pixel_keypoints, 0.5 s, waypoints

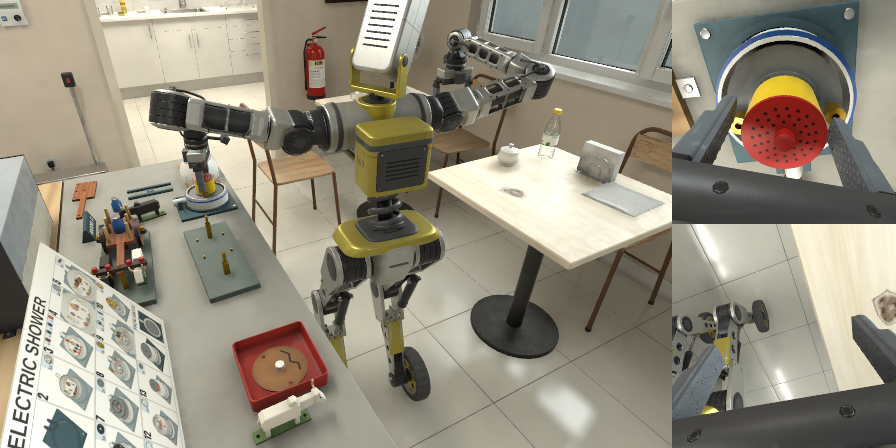R 400 -422 1491, 1 84 54, 94 -19 29, 110. L -417 -133 1348, 1 84 54, 11 54 -84, 78. Base. Camera 697, -1 -84 -54

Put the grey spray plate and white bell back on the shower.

R617266500 L360373490365437491369417491 B500500500
